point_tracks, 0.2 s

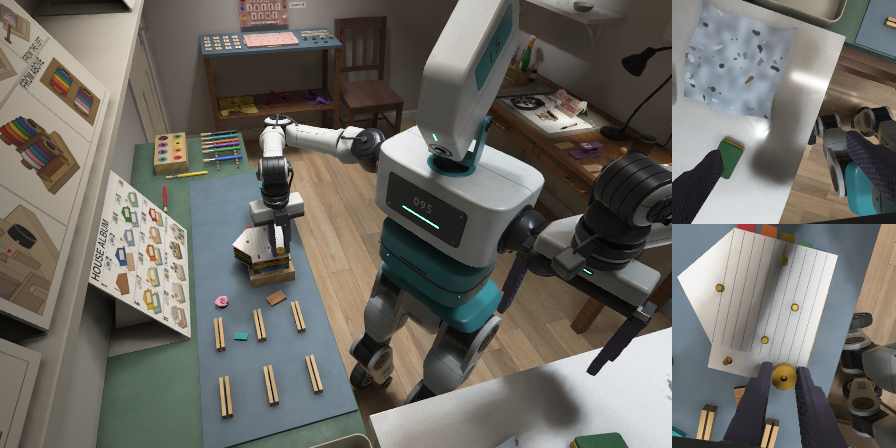R -152 69 1129, -3 76 65, 93 -23 30, 25. L 311 159 607, -3 76 65, -68 -49 54, 128. Base. Camera 912, 3 -76 -65
0: (276.6, 214.6, 1.050)
1: (271.5, 250.5, 1.122)
2: (287.3, 246.5, 1.136)
10: (581.5, 276.6, 0.529)
11: (501.8, 301.3, 0.647)
12: (598.8, 365.7, 0.567)
base: (0.000, 0.000, 0.000)

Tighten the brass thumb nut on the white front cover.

0: (276.4, 214.7, 1.050)
1: (268.7, 251.2, 1.120)
2: (289.9, 245.8, 1.138)
10: (581.4, 276.6, 0.529)
11: (501.7, 301.3, 0.647)
12: (598.8, 365.8, 0.567)
